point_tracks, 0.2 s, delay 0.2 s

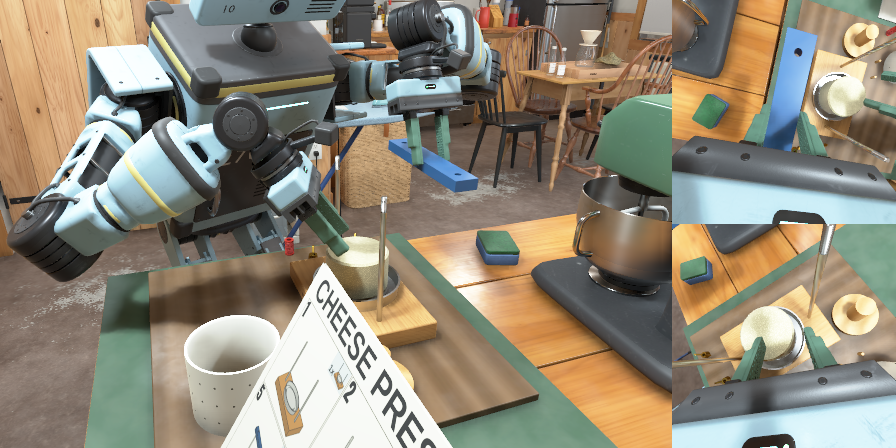R 4 17 734, 61 72 33, -2 43 -90, 54. L 153 -110 831, 12 99 7, -94 14 -30, 37. Base. Camera 476, 0 -91 -42
0: (284.3, 171.2, 0.694)
1: (338.2, 223.5, 0.767)
2: (337.5, 246.9, 0.700)
10: (421.4, 80.4, 0.822)
11: (413.8, 157.1, 0.822)
12: (445.3, 153.5, 0.839)
base: (0.000, 0.000, 0.000)

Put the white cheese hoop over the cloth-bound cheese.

0: (232.9, 190.3, 0.643)
1: (296.5, 255.4, 0.689)
2: (282.4, 274.9, 0.644)
10: (421.1, 80.2, 0.822)
11: (416.4, 156.6, 0.823)
12: (442.3, 153.6, 0.837)
